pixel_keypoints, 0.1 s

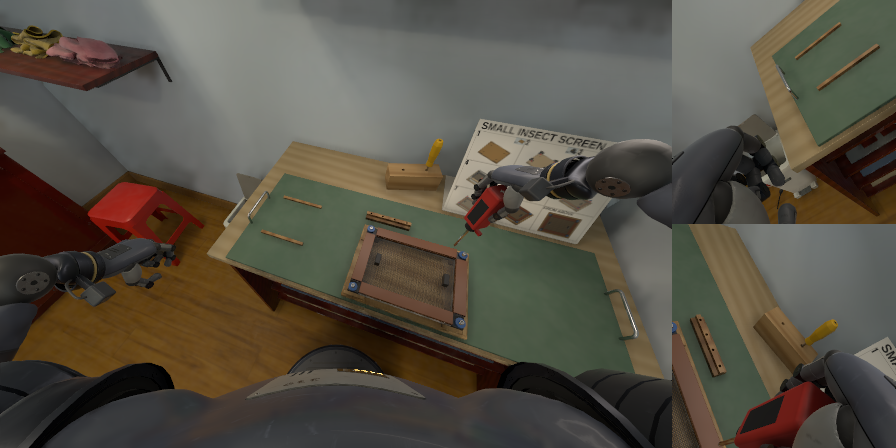R 335 -36 501, 2 58 82, -25 -79 56, 36, tips 16 21 124, 21 71 126, 3 72 125, -12 67 122, -28 67 109. L -404 112 530, 1 57 82, -29 78 -55, 8, tips 17 -30 107, 18 -63 108, 6 -44 74, -10 -40 66, -21 -39 59. Base. Head 0 55. Camera 1456, 0 -57 -82

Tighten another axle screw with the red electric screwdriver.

R703417483670491494658470479t499540484i499475491m501487495r501493498l500500500 L290532500326575504332563497t500500500i500500500m500500500r500500500l500499500
